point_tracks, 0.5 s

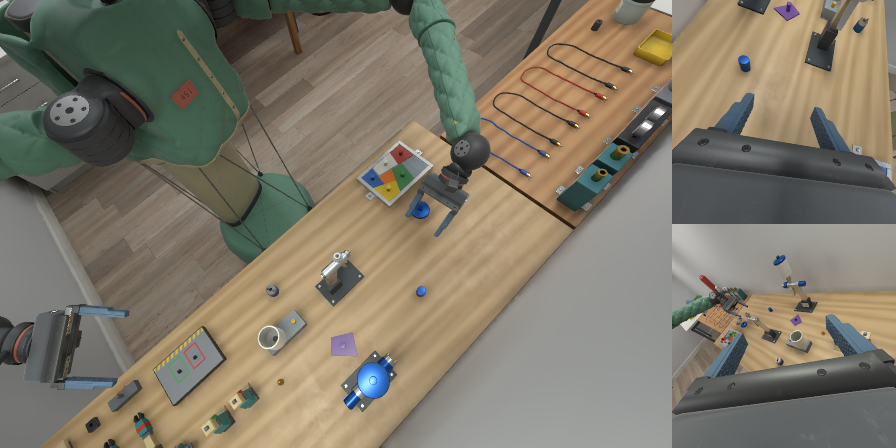R -403 225 574, 98 13 18, -11 99 -11, 110. L 234 -4 842, -41 81 42, -75 -57 34, 80. Base. Camera 911, -12 -39 -91
0: (37.6, 342.9, 0.553)
1: (119.7, 310.3, 0.581)
2: (106.4, 384.2, 0.567)
10: (448.2, 182.7, 0.791)
11: (407.2, 211.1, 0.859)
12: (438.9, 232.3, 0.825)
base: (0.000, 0.000, 0.000)

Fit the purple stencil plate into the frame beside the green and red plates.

0: (37.4, 342.8, 0.553)
1: (119.5, 310.2, 0.582)
2: (106.1, 384.1, 0.567)
10: (437.7, 226.9, 0.755)
11: (396.0, 253.2, 0.823)
12: (428.8, 276.9, 0.789)
